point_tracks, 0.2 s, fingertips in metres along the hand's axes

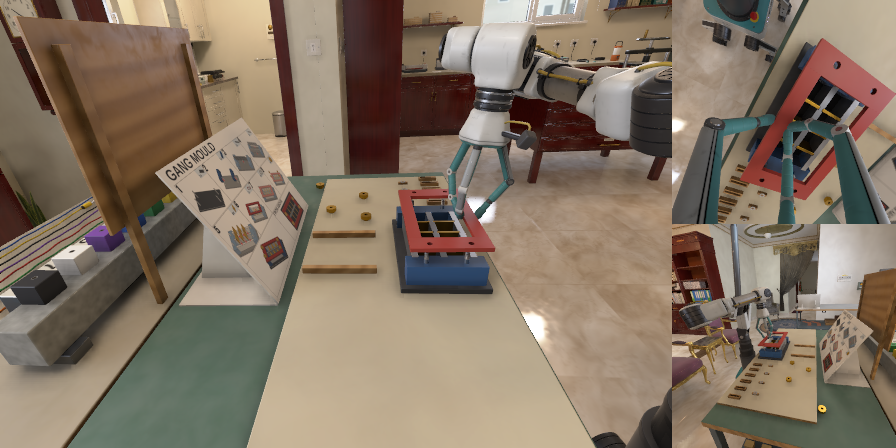R 259 -19 667, -3 87 48, -100 -7 6, 14, tips 0 -21 198, 3 9 196, -3 9 196. Base. Camera 417, -6 -88 -47
0: (478.5, 155.0, 0.609)
1: (472.9, 213.9, 0.666)
2: (455.4, 212.8, 0.668)
3 thumb: (0.000, -0.021, 0.198)
4 index: (0.003, 0.009, 0.196)
5 middle: (-0.003, 0.009, 0.196)
base: (0.000, 0.000, 0.000)

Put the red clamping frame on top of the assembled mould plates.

0: (477.5, 157.1, 0.609)
1: (480.7, 216.7, 0.665)
2: (445.0, 214.1, 0.669)
3 thumb: (0.000, 0.021, 0.180)
4 index: (-0.032, -0.019, 0.170)
5 middle: (0.031, -0.019, 0.171)
